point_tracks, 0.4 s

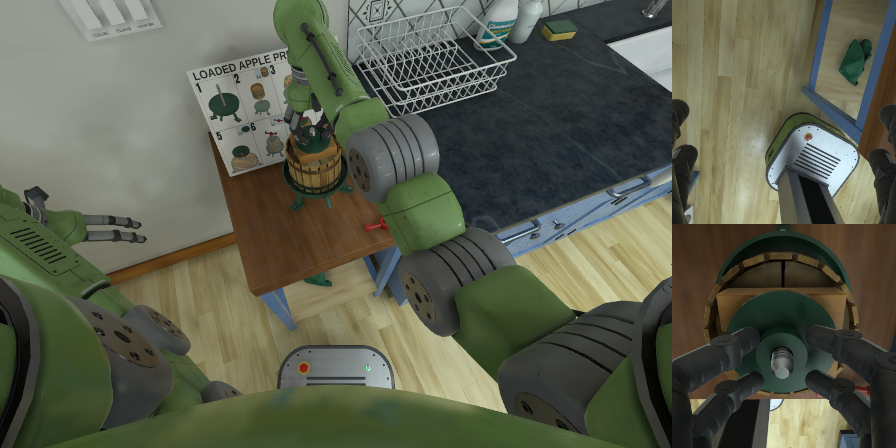R -56 -223 723, 1 48 88, 92 -35 18, 31, tips 18 -24 146, 18 23 146, -18 24 146, -18 -23 146. L -483 51 617, 3 33 94, 87 -48 14, 126, tips 18 74 147, 18 -74 147, -18 -74 147, -18 74 147. Base. Head 0 62. Camera 1561, 0 -47 -88
0: (307.6, 88.0, 0.617)
1: (302.1, 134.3, 0.718)
2: (321.6, 128.2, 0.727)
3: (0.018, -0.024, 0.146)
4: (0.018, 0.023, 0.146)
5: (-0.018, 0.024, 0.146)
6: (-0.018, -0.023, 0.146)
10: (46.8, 229.8, 0.504)
11: (135.5, 231.0, 0.627)
12: (66.7, 265.3, 0.607)
13: (0.018, 0.074, 0.147)
14: (0.018, -0.074, 0.147)
15: (-0.018, -0.074, 0.147)
16: (-0.018, 0.074, 0.147)
base: (0.000, 0.000, 0.000)
head: (0.000, 1.083)

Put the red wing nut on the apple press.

0: (313.4, 76.1, 0.556)
1: (306.6, 129.6, 0.656)
2: (327.3, 120.0, 0.669)
4: (0.018, 0.025, 0.146)
5: (-0.018, 0.025, 0.146)
6: (-0.018, -0.025, 0.146)
10: (46.7, 229.8, 0.503)
11: (135.5, 231.0, 0.626)
12: (66.7, 265.3, 0.607)
